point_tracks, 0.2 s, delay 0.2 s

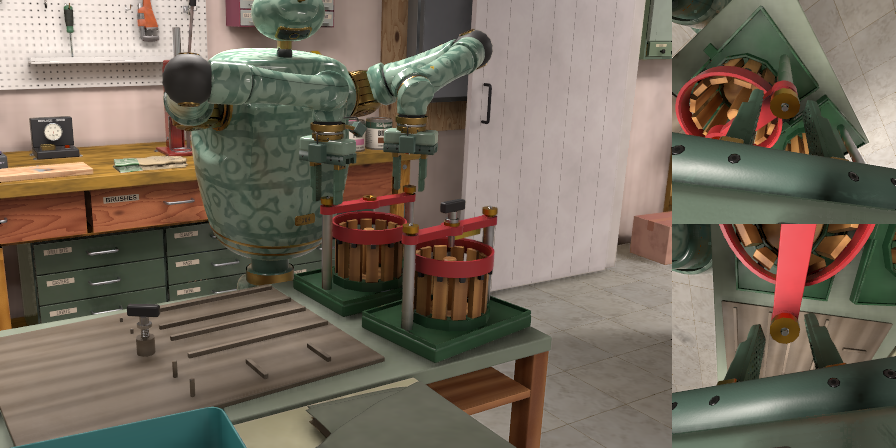R -18 -56 1503, -1 97 26, 81 16 -56, 43. L 162 -87 1618, -1 96 27, 95 9 -30, 43. Base. Camera 570, 1 -96 -26
0: (326.7, 137.5, 1.472)
1: (314.1, 193.6, 1.521)
2: (338.7, 197.9, 1.485)
10: (410.2, 129.6, 1.586)
11: (422.3, 184.8, 1.609)
12: (394.3, 182.6, 1.627)
base: (0.000, 0.000, 0.000)

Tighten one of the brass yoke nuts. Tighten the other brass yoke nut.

0: (326.2, 137.8, 1.472)
1: (321.4, 195.2, 1.510)
2: (330.3, 196.8, 1.497)
10: (410.0, 129.5, 1.586)
11: (413.1, 184.0, 1.615)
12: (402.9, 183.2, 1.622)
